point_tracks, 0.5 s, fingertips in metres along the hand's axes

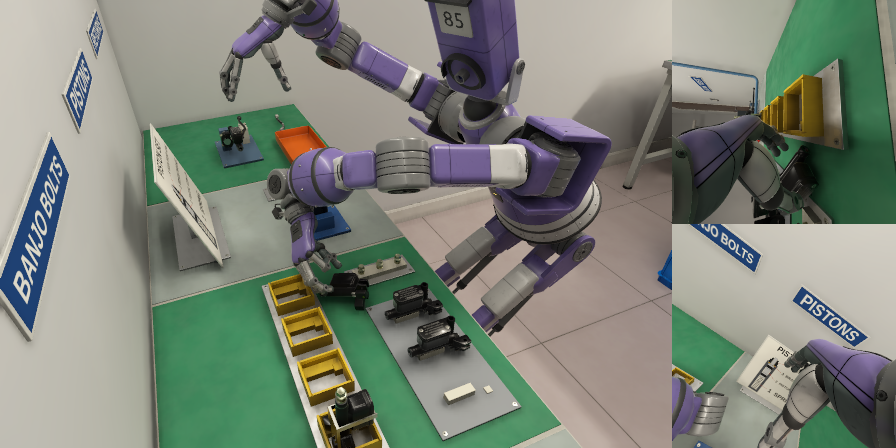R -160 -276 904, 4 80 59, -94 23 -25, 96, tips 15 -12 123, 21 106 124, 4 106 125, -13 107 122. L -11 111 935, 70 68 24, 29 -57 77, 63, tips 15 -8 124, 24 -86 125, 7 -86 125, -10 -40 66. Base. Camera 1491, -4 -80 -59
0: (248.5, 27.2, 0.833)
1: (284.9, 85.0, 0.919)
2: (229.7, 93.8, 0.890)
3 thumb: (0.015, -0.012, 0.123)
4 index: (0.021, 0.106, 0.124)
5 middle: (0.004, 0.106, 0.125)
6 ring: (-0.013, 0.107, 0.122)
10: (289.3, 237.3, 0.906)
11: (335.4, 262.3, 0.967)
12: (323.8, 288.1, 0.904)
13 thumb: (0.015, -0.008, 0.124)
14 index: (0.024, -0.086, 0.125)
15 middle: (0.007, -0.086, 0.125)
16 ring: (-0.010, -0.040, 0.066)
base: (0.000, 0.000, 0.000)

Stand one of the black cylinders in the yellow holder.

10: (300.0, 247.4, 0.914)
11: (345.1, 271.6, 0.975)
12: (334.3, 297.8, 0.911)
